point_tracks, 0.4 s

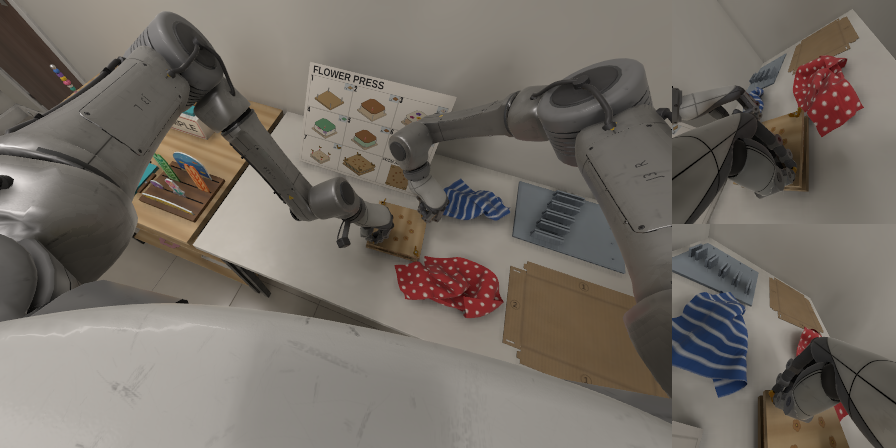R 257 -32 788, 0 47 88, 67 65 -35, 0, tips 18 46 133, 25 57 135, 8 59 135, -11 43 69. L 103 37 751, 0 47 88, -98 17 -9, 0, tips 18 -46 133, 26 -57 135, 7 -59 135, -11 -43 68. Base. Camera 735, 0 -47 -88
0: (437.3, 187.8, 0.682)
1: (421.0, 209.7, 0.792)
2: (426.4, 214.1, 0.785)
3: (0.018, 0.046, 0.133)
4: (0.025, 0.057, 0.135)
5: (0.008, 0.059, 0.135)
6: (-0.011, 0.043, 0.069)
10: (378.6, 215.0, 0.645)
11: (368.7, 237.0, 0.750)
12: (375.7, 235.8, 0.752)
13: (0.018, -0.046, 0.133)
14: (0.026, -0.057, 0.135)
15: (0.007, -0.059, 0.135)
16: (-0.011, -0.043, 0.068)
base: (0.000, 0.000, 0.000)

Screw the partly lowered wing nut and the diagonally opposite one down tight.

0: (437.0, 187.7, 0.684)
1: (423.5, 208.9, 0.794)
2: (422.9, 214.7, 0.785)
3: (0.021, 0.071, 0.121)
4: (0.022, 0.044, 0.130)
5: (0.006, 0.044, 0.127)
6: (-0.011, 0.043, 0.064)
10: (378.7, 215.0, 0.647)
11: (369.6, 234.1, 0.756)
12: (375.1, 238.7, 0.750)
13: (0.020, -0.070, 0.121)
14: (0.023, -0.046, 0.130)
15: (0.005, -0.047, 0.128)
16: (-0.011, -0.045, 0.064)
